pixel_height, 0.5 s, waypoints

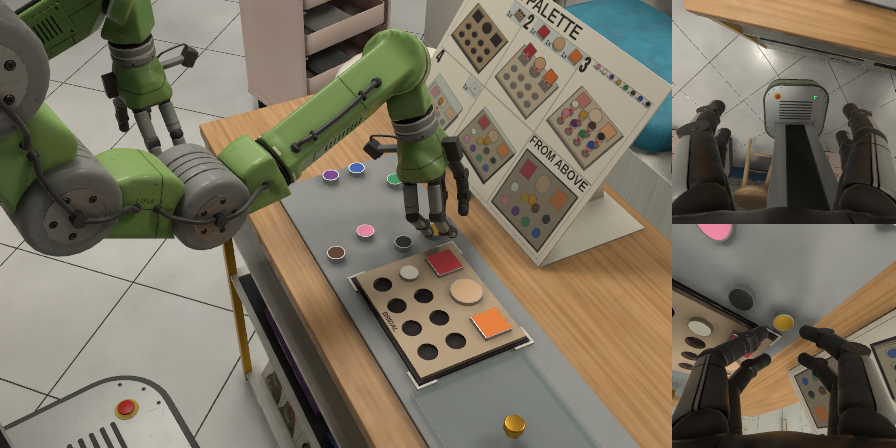R 146 755 803, 31 94 -15, 43 0 90, 34, tips 18 -25 147, 18 25 146, -18 24 146, -18 -24 146. L -283 693 905, 0 100 0, 55 0 -84, 126, tips 18 74 147, 18 -74 147, -18 -74 147, -18 74 147. Base. Camera 803, -1 69 72, 100 2 0

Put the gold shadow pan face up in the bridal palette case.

R444226031500500500501t500500501i500500500m500500500r500500500 L153144110500500500500 B500500500
